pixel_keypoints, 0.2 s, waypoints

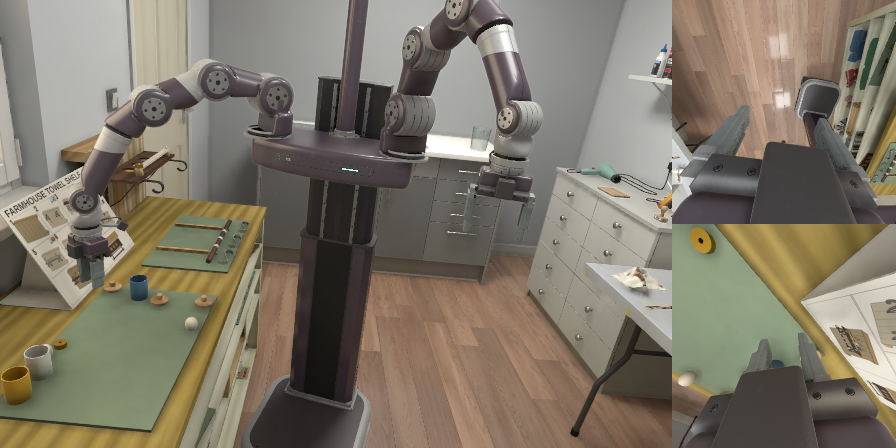R -628 143 1231, -10 93 37, -85 -27 44, 40. L 319 11 972, -10 93 36, -96 -18 20, 94. Base. Camera 739, 10 -93 -37

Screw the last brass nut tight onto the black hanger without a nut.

R253519498264588498250577498 L669424497626501497685517497 B550512499
